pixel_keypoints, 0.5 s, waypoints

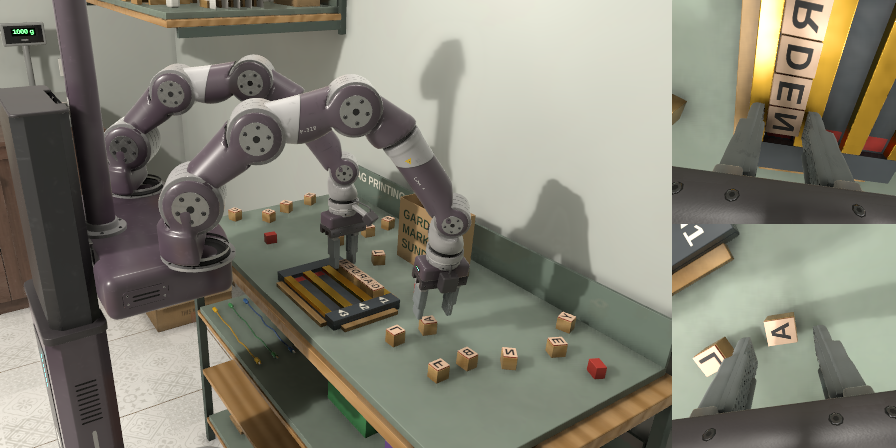R 193 169 1235, -7 83 55, 96 -9 25, 52. L 16 84 1450, -1 92 38, -85 20 -49, 36. Base. Camera 1526, 2 -92 -40

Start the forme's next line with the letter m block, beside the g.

R605553500 L510440545505517538527503545 B500500500
